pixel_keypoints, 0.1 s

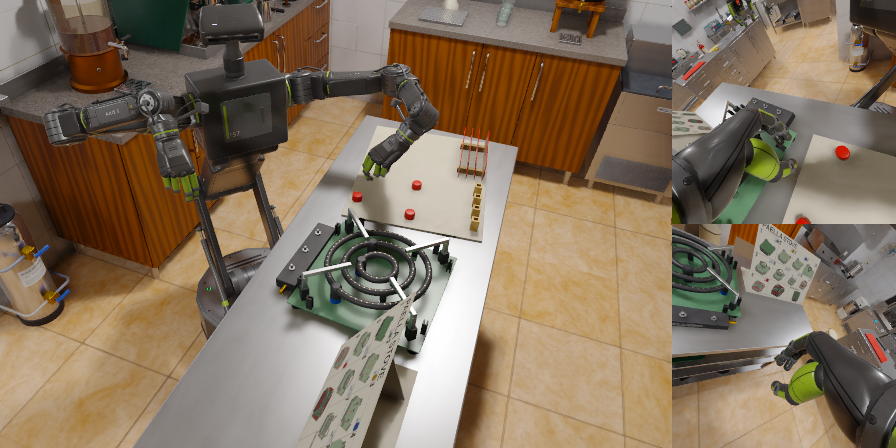R -364 -80 1269, -3 76 65, 48 58 -66, 24, tips 15 28 125, 23 66 125, 6 66 125, -10 40 66, -22 39 59. L 119 -151 1516, -13 64 75, 86 -31 41, 28, tips 15 -25 125, 24 -68 125, 6 -69 126, -10 -41 66, -21 -39 60. Base. Camera 1948, 3 -76 -65

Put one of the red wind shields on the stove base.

R345390499349443501355459498t499500500i500500500m500500500r500500500l500500500 L547376499544419498534425501t500498500i500501500m500502500r500500500l500500500
